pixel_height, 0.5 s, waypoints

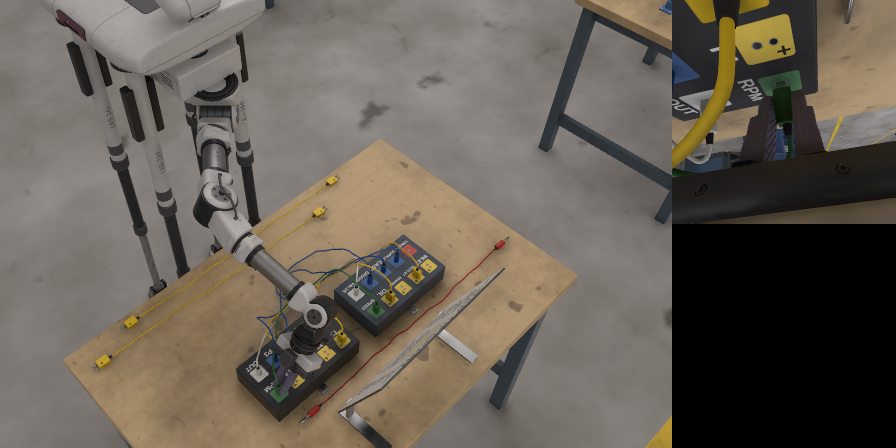R -112 1559 785, -42 81 -42, 70 -1 -72, 15. Base. Camera 1649, 1 77 64, 100 -1 0

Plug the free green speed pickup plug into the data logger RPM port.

R281388071500500500485 B500500500
